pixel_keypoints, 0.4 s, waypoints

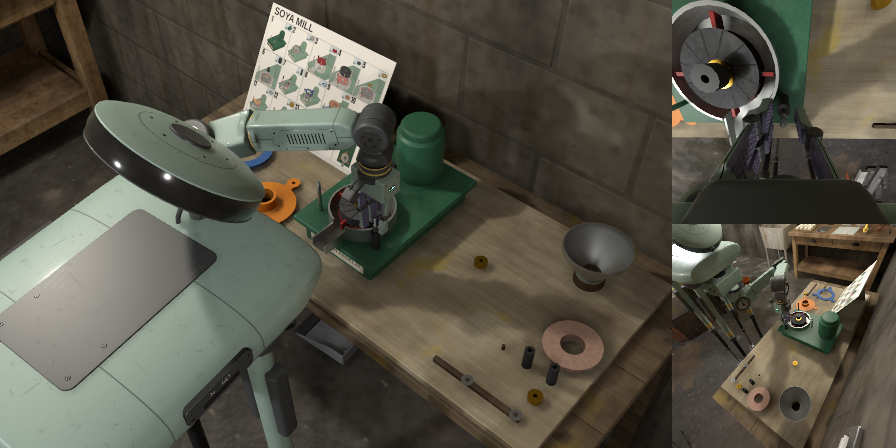R 82 -6 1549, 5 69 72, 72 48 -50, 27. Base. Camera 1285, -5 -69 -72

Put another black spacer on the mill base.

R552417466541473470562494467 B500500500
